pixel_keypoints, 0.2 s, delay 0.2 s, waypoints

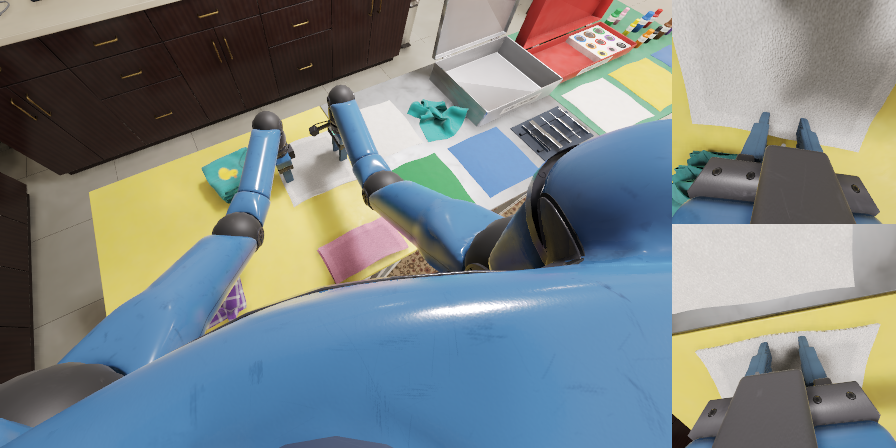R 14 -261 907, 0 40 91, 46 81 -36, 40. L -173 -176 870, 4 38 92, 46 81 -36, 40. Base. Camera 1561, 0 -40 -91

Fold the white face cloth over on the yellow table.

R503357505499384505507402506 L442392504453434505447415504 B500500500
